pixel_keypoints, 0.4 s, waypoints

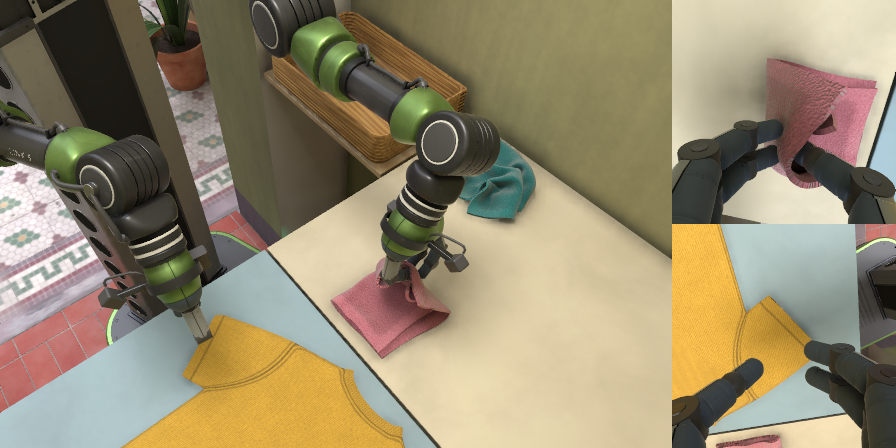R -194 129 738, 1 60 80, -53 -67 51, 32, tips 0 -25 146, 12 24 147, -12 24 146. L 112 68 795, 12 53 84, -78 57 -26, 0, tips 0 8 143, 12 -9 145, -12 -9 145. Base. Camera 776, 0 -61 -79

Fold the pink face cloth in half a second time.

R336569500366663499350616502t500500500i500500500m500500500 L563524511563586512570576510t500493497i500506498m500505498 B500500500
